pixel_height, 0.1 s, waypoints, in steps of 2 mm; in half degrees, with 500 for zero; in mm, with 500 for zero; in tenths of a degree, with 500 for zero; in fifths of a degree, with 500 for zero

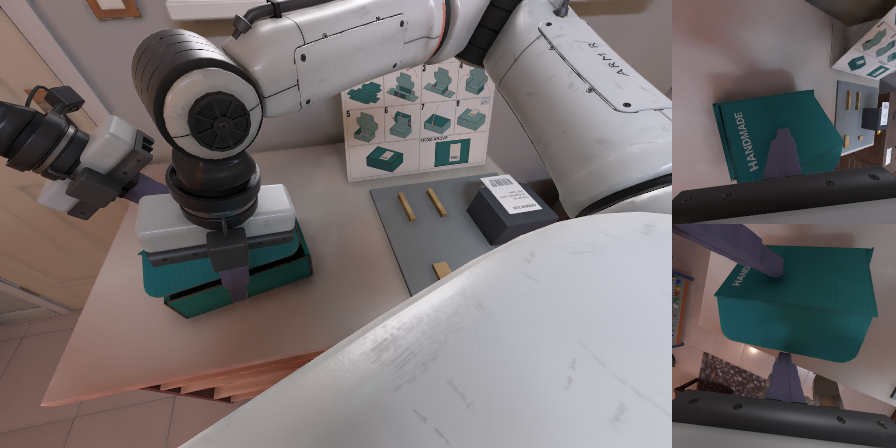R -136 327 143, -19 98 -7, 91 21 36, 0. L -223 317 265, 47 87 18, 80 -50 33, 0. Base. Head -31 52. Camera 1334, 0 78 62, 100 0 0

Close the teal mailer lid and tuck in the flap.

R241284495500500500500 L202217508499500501500 B500500500 E502499
